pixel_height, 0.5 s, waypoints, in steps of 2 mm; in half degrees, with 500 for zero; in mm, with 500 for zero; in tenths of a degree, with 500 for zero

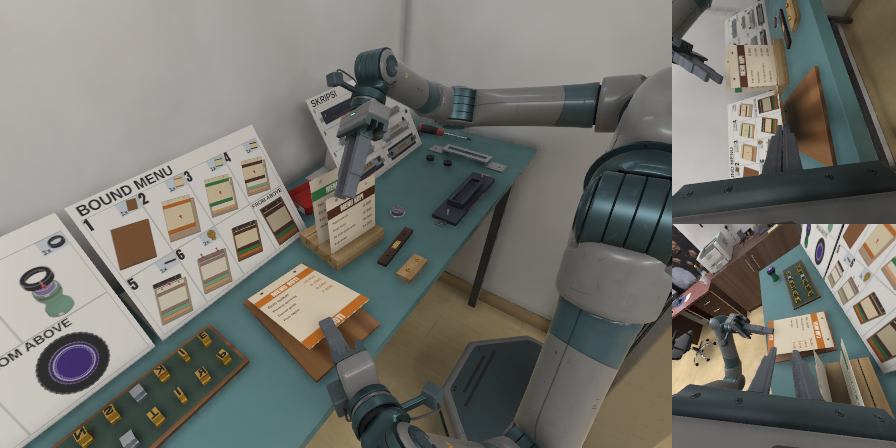R -3 385 575, -28 69 -67, -44 53 72, 28. L -43 535 372, -37 24 90, 18 97 -19, 0. Base. Camera 1454, -3 63 78, 100 5 0

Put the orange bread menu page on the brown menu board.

R344191534 L327328458
